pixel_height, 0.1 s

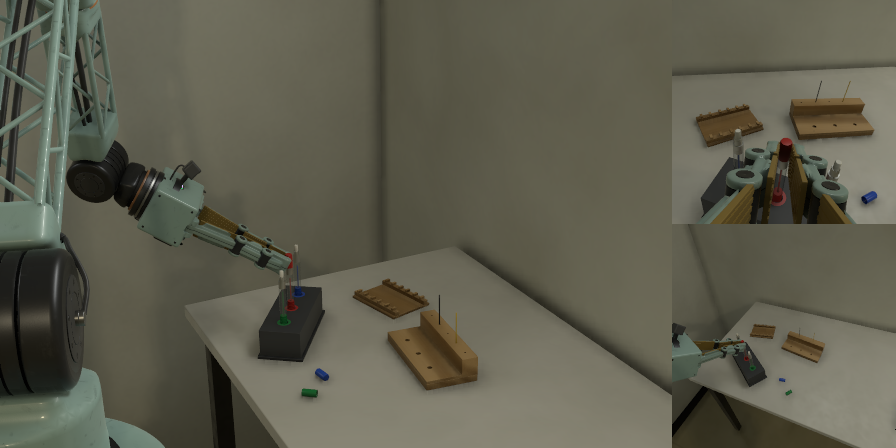R -126 745 1655, 85 52 3, 3 0 -100, 12. Base. Camera 895, -1 38 92, 100 3 0

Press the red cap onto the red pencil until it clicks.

R275255157500500501488 B500500500
